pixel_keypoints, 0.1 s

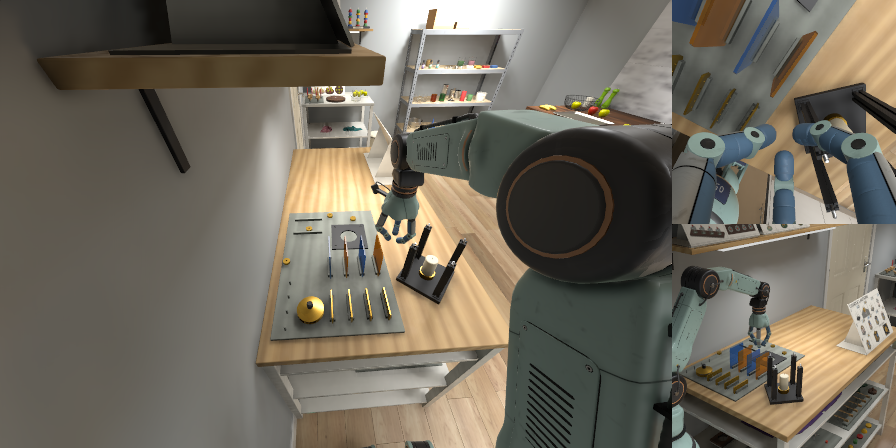R 167 34 640, 2 75 67, 99 -12 10, 18, tips 0 -16 146, 15 9 145, -15 9 145. Base. Head -5 41. Camera 657, 0 -75 -66

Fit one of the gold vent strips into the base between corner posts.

R546485479533538473547531489t500497501i502501501m498501501
